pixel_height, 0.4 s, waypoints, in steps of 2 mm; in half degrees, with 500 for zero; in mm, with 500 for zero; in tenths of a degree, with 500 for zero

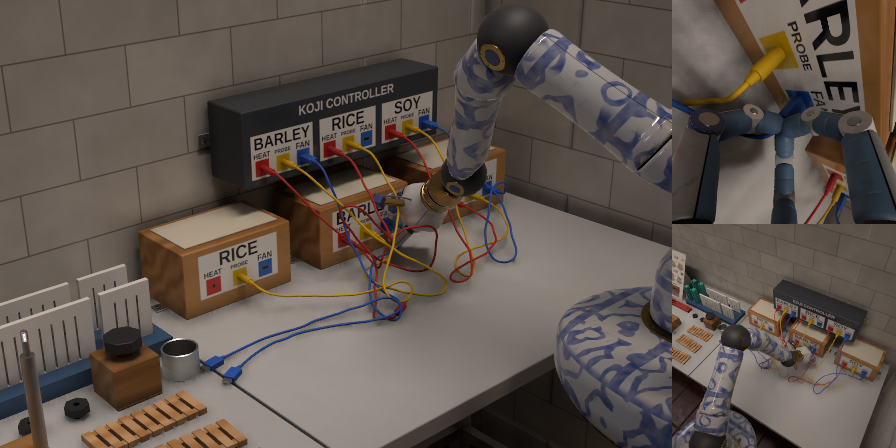R 103 702 1667, -38 65 65, 41 -51 75, 0, tips 0 -9 133, 4 3 131, -9 5 134. Base. Camera 1548, -1 38 92, 100 1 0

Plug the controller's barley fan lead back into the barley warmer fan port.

R396228423500500500514t500494500i508504502m496502499 B500500500
